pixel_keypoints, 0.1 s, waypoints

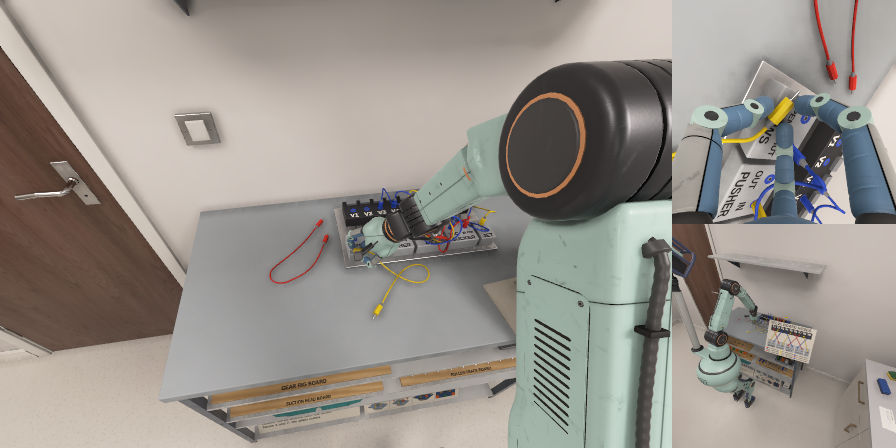R 63 64 758, -41 34 85, -15 -94 30, 23, tips 0 -19 147, 17 10 147, -16 10 147. Base. Camera 1523, 0 -68 -74

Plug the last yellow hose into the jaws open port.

R561527519525545505523525493t500500500i501501500m500499500 B500500500
